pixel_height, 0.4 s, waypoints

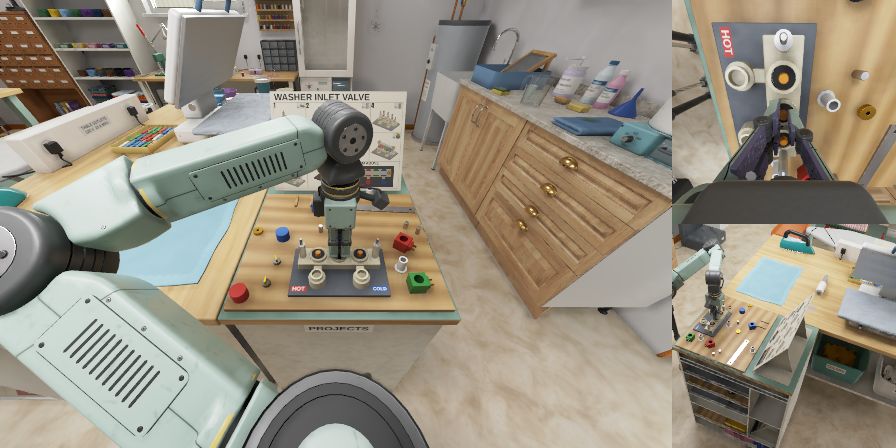R 7 364 319, 0 100 1, 0 -1 100, 9. Base. Head 0 43. Camera 436, 0 68 73, 100 0 0

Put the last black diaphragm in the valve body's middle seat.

R338247068500500500498 B500500500 E500500
